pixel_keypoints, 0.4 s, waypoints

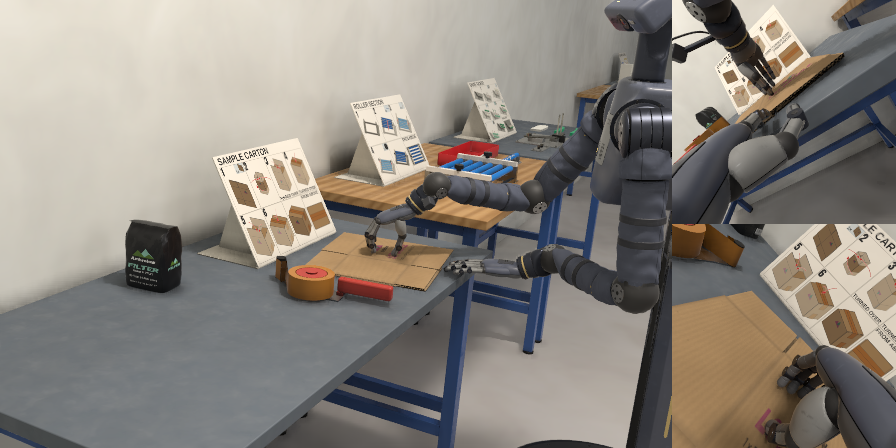R 129 69 2148, -17 95 27, -98 -18 3, 40, tips 14 19 124, 21 74 125, 4 74 125, -12 75 122, -27 77 109. L 367 180 2086, -47 80 37, 82 56 -15, 46, tips 73 -84 71, 27 -143 97, 4 -147 109, -18 -145 97, -38 -123 85. Base. Camera 1446, 7 -96 -27

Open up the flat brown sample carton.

R555477501559544501534537501t502499501i500500500r500500500l500500500 L656546503641609503623591503t499500500i500500500m501499499r500500500l500500500
